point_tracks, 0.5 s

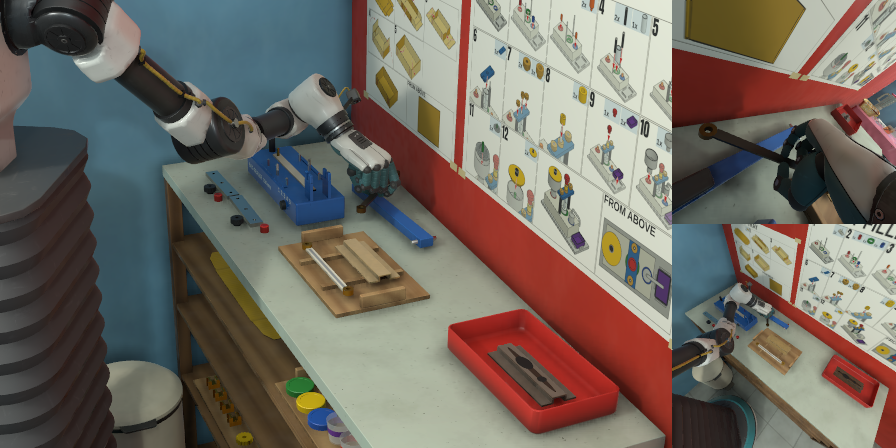R 75 -47 2021, 10 91 39, 83 14 -54, 0, tips 17 35 105, 21 56 108, 6 45 63, -10 42 56, -22 41 51. Base. Camera 859, 0 -91 -42
0: (369.1, 137.7, 1.974)
1: (370.3, 197.2, 2.027)
2: (379.4, 198.5, 2.016)
3: (0.017, 0.035, 0.105)
4: (0.021, 0.056, 0.108)
5: (0.006, 0.045, 0.063)
6: (-0.010, 0.042, 0.056)
7: (-0.022, 0.041, 0.051)
base: (0.000, 0.000, 0.000)

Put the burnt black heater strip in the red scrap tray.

0: (369.1, 136.2, 1.973)
1: (370.2, 195.8, 2.025)
2: (379.2, 197.2, 2.015)
3: (0.020, 0.043, 0.102)
4: (0.021, 0.048, 0.103)
6: (-0.010, 0.043, 0.056)
7: (-0.022, 0.042, 0.051)
